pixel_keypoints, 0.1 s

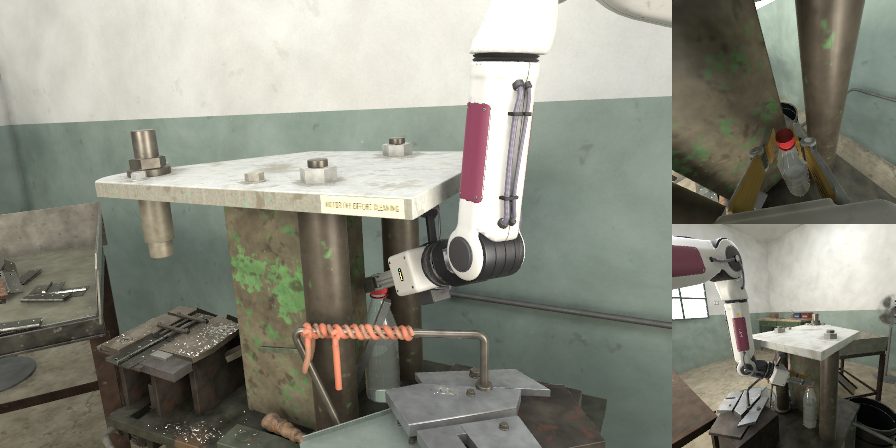R 77 98 906, -39 24 89, 88 -17 44, 29. Camera 547, -7 -97 -25

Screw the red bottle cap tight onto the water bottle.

R580569500528591498559580503
